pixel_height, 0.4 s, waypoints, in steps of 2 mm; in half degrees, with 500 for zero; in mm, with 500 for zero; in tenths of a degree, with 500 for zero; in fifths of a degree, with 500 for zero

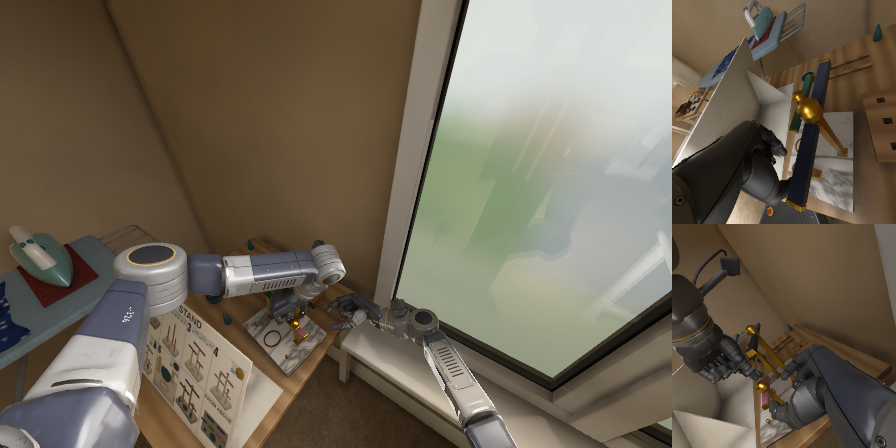R -11 639 377, -91 33 -24, -26 1 97, 20, tips 15 22 124, 15 71 125, 6 43 74, -10 40 66, -22 39 60. L -119 628 382, 7 100 -1, 100 -7 -2, 20, tips 15 -22 124, 15 -71 125, 6 -43 74, -10 -40 66, -21 -39 59. Base. Head 4 39. Camera 1543, 0 63 77, 100 0 0

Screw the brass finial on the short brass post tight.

R310318438495503523501t500500500i500500500m500500499l501500499 L291313458500500500501t500500500i500500500m500500501r500500501l500500501
